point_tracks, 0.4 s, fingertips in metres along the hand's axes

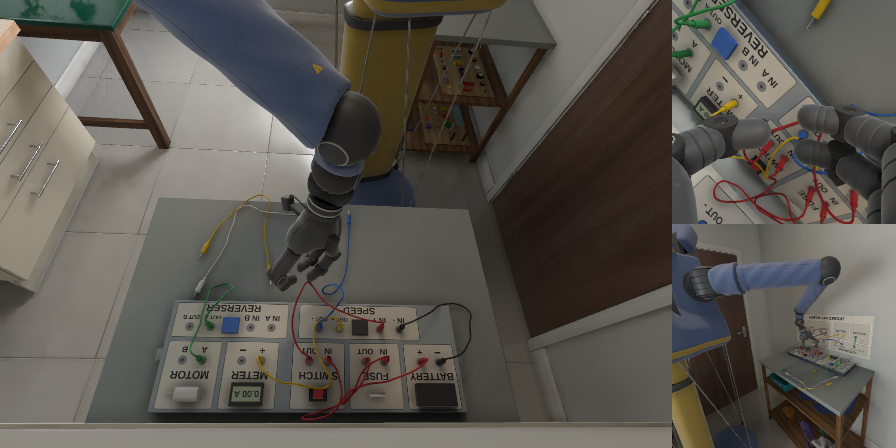R -75 107 673, -29 72 63, 67 -31 67, 19, tips 0 -22 158, 15 19 160, -15 19 160. Base. Camera 793, 8 -51 -86
0: (312.5, 234.6, 0.598)
1: (290.1, 281.0, 0.660)
2: (304.6, 272.9, 0.686)
3 thumb: (0.000, -0.022, 0.158)
4 index: (0.015, 0.019, 0.160)
5 middle: (-0.015, 0.019, 0.160)
base: (0.000, 0.000, 0.000)

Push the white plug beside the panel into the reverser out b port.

0: (280.2, 223.3, 0.608)
1: (258.3, 269.2, 0.669)
2: (277.7, 268.8, 0.685)
4 index: (0.015, 0.020, 0.160)
5 middle: (-0.015, 0.020, 0.160)
